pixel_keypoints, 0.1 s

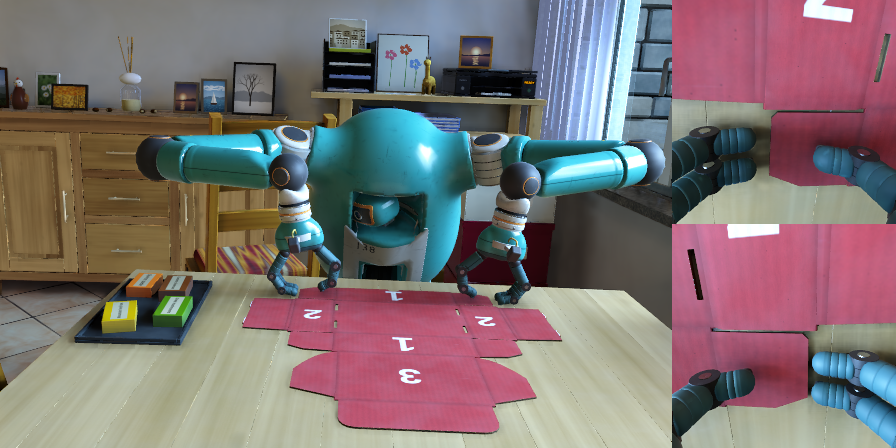R -53 131 1216, 14 96 24, -99 14 4, 38, tips 0 -28 130, 12 27 130, -12 26 130. L 284 145 1209, -21 95 23, -98 -21 -4, 37, tips 0 28 130, 12 -26 130, -12 -26 130. Base. Camera 422, 3 -97 -24

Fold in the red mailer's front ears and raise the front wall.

R463512499488598499456604499t500500500i500501501m500500501 L663526500630608500662619500t500500500i500500501m500500500 B500500500
